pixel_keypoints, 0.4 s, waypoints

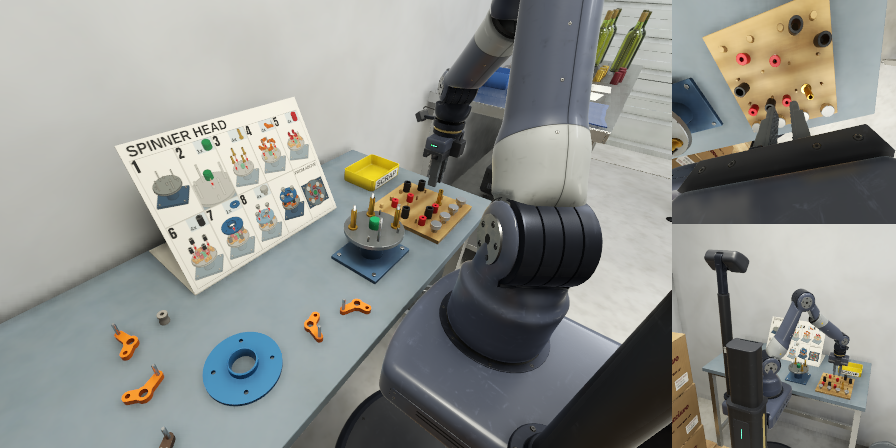R 251 -113 851, -4 81 59, 64 -43 64, 19. Base. Camera 1314, 3 -80 -60

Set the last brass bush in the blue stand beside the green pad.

R617374547602442545609434543 B500500500
